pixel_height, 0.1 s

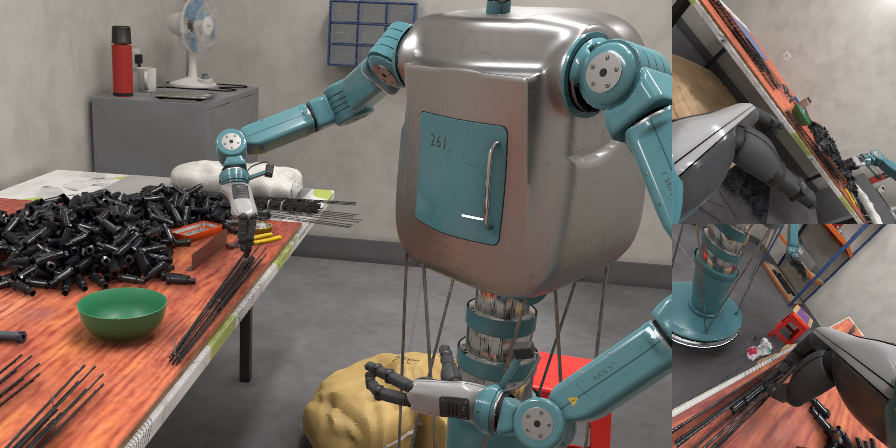R -172 493 1593, 0 100 0, 26 0 -97, 12, tips 15 28 124, 15 66 126, 6 44 72. L 126 492 1061, -33 -8 94, 94 -17 31, 96, tips 15 12 123, 21 -106 124, 4 -106 125. Camera 553, 1 26 97, 100 -4 0

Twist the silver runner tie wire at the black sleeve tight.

R244247060500542500501t500500500i500500500m500500502 L408360061
